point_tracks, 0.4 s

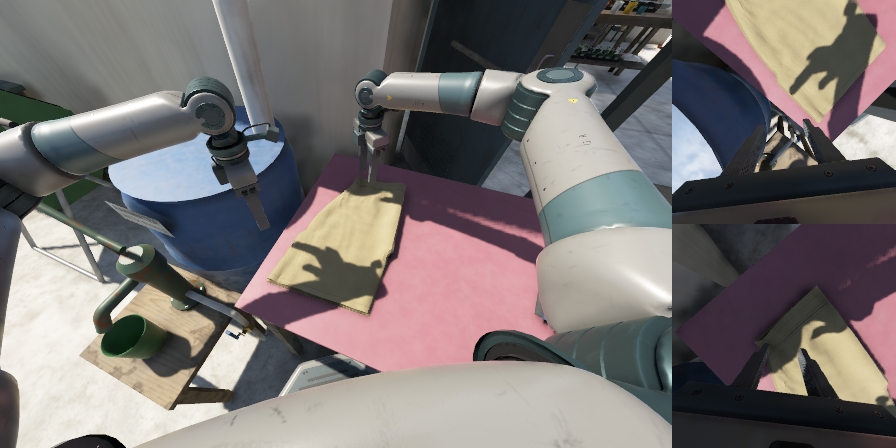R 106 -173 755, 6 61 79, 39 72 -58, 55. L -193 -25 562, 4 64 77, 47 67 -57, 70. Base. Head -12 52. Camera 577, 0 -61 -79
0: (368.4, 139.7, 0.660)
1: (361.4, 165.4, 0.777)
2: (371.8, 178.4, 0.734)
10: (241.0, 174.5, 0.470)
11: (263.4, 224.9, 0.536)
12: (253.6, 201.9, 0.588)
base: (0.000, 0.000, 0.000)
head: (-0.211, 0.908)

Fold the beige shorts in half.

0: (374.4, 145.1, 0.673)
1: (368.7, 169.2, 0.791)
2: (372.7, 183.6, 0.745)
10: (242.6, 165.7, 0.480)
11: (256.9, 217.6, 0.546)
12: (259.6, 192.2, 0.601)
